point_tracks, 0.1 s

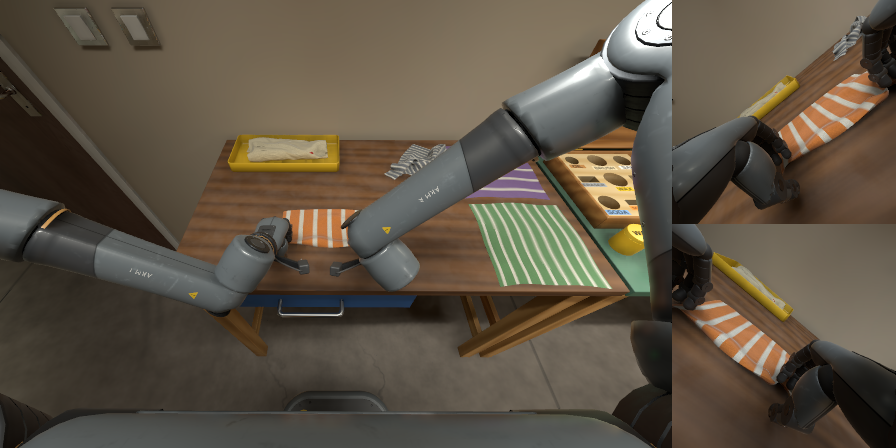R 69 58 633, 0 46 89, -1 -89 46, 30, tips 17 23 123, 26 70 125, 6 70 124, -15 70 121. L -127 55 635, 0 45 89, 0 89 -45, 31, tips 17 -23 123, 26 -70 125, 6 -71 125, -15 -70 122. Base. Head 0 52. Camera 1417, 0 -62 -79
0: (368.9, 224.8, 0.526)
1: (363.7, 256.4, 0.621)
2: (362.5, 237.3, 0.644)
3: (0.017, 0.023, 0.123)
4: (0.026, 0.070, 0.125)
5: (0.006, 0.070, 0.124)
6: (-0.015, 0.070, 0.121)
10: (273.0, 223.3, 0.528)
11: (282.4, 255.0, 0.623)
12: (284.3, 235.9, 0.646)
13: (0.017, -0.023, 0.123)
14: (0.026, -0.070, 0.125)
15: (0.006, -0.071, 0.125)
16: (-0.015, -0.070, 0.122)
base: (0.000, 0.000, 0.000)
head: (0.002, 0.907)

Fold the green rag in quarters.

0: (369.2, 223.1, 0.517)
1: (364.4, 258.3, 0.607)
2: (362.9, 239.3, 0.633)
4: (0.026, 0.071, 0.125)
5: (0.006, 0.071, 0.124)
10: (271.5, 221.7, 0.519)
11: (280.8, 256.9, 0.609)
12: (283.1, 237.8, 0.635)
14: (0.025, -0.070, 0.125)
16: (-0.014, -0.069, 0.121)
head: (0.004, 0.906)
